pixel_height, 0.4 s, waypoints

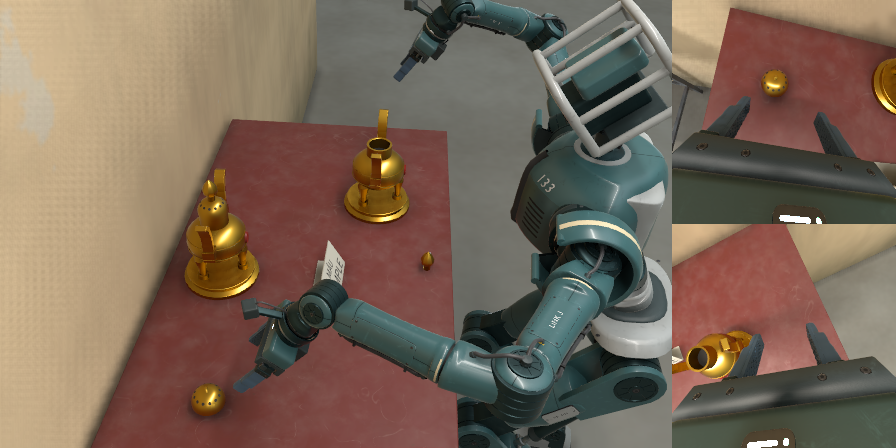R 162 762 1499, -52 84 18, 31 -1 95, 60. L -146 911 728, -61 78 10, 16 0 99, 90. Base. Camera 1021, 0 64 77, 100 0 0

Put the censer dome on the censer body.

R402068259 L223385060500500502500 B500500500
